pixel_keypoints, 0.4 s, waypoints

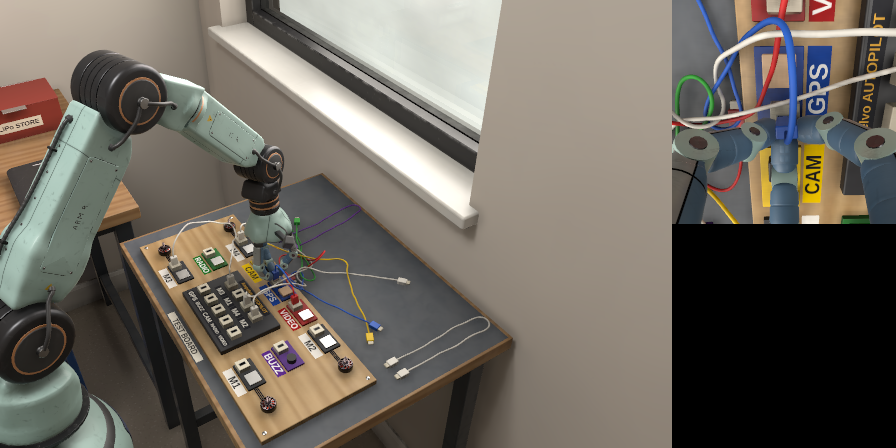R -131 98 1325, 6 86 51, -100 7 0, 3, tips 0 -12 146, 14 9 146, 0 0 141. Base. Camera 934, 0 -79 -61

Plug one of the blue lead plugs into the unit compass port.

R437497507442571503434572502t501513493i484487490m505496496 B500500500
